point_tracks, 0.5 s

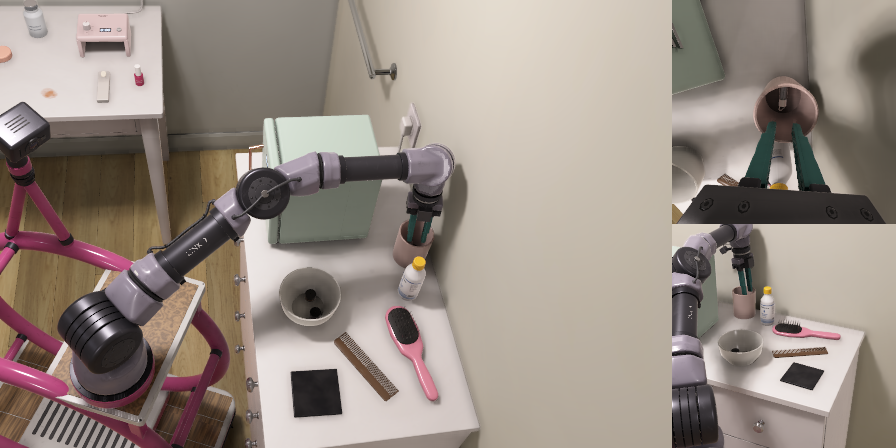R 202 32 1669, -6 68 73, 100 9 0, 23. Camera 1439, 12 -59 -80
0: (423.6, 202.2, 1.581)
1: (407.3, 235.0, 1.669)
2: (424.3, 236.6, 1.669)

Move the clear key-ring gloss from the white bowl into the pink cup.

0: (406.9, 189.6, 1.500)
1: (378.9, 223.6, 1.588)
2: (420.3, 227.5, 1.588)
